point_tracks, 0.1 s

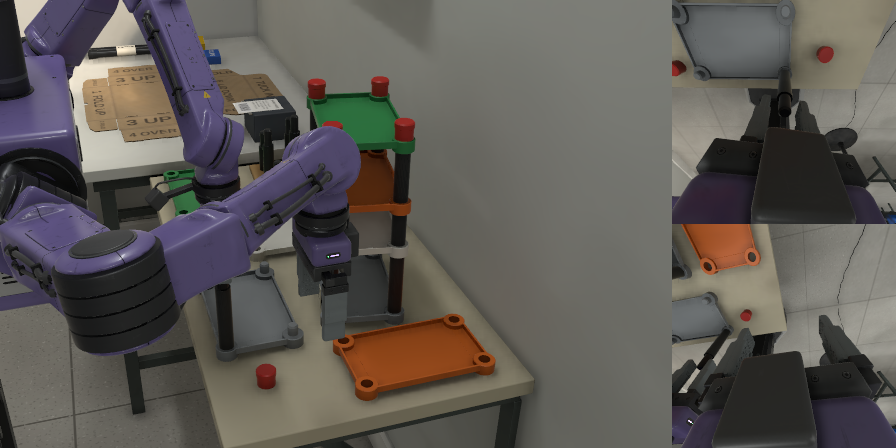R -20 109 1039, -1 87 49, 32 46 -82, 94. L -176 67 1217, -2 88 48, 14 48 -87, 38. Base. Camera 821, 1 -87 -49
0: (319.9, 226.7, 0.980)
1: (306.9, 283.5, 1.086)
2: (333.7, 331.4, 0.992)
10: (216.1, 197.0, 1.160)
11: (220.8, 276.6, 1.192)
12: (220.3, 256.8, 1.242)
base: (0.000, 0.000, 0.000)

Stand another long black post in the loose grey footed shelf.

0: (319.6, 226.4, 0.981)
1: (306.6, 283.3, 1.086)
2: (333.4, 331.1, 0.992)
10: (216.2, 159.9, 1.142)
11: (221.6, 241.7, 1.175)
12: (221.1, 223.0, 1.225)
